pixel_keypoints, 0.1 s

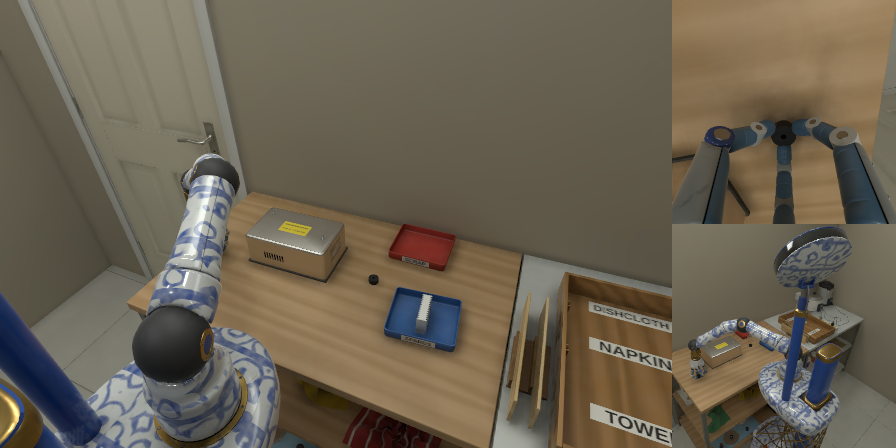R -372 84 1268, 5 79 61, -39 -54 74, 24, tips 0 -20 145, 17 9 145, -18 10 146. Base. Camera 828, -5 -80 -60

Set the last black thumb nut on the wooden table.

R371493500382547497379532503t500496500i503502500m497502500 B500500500
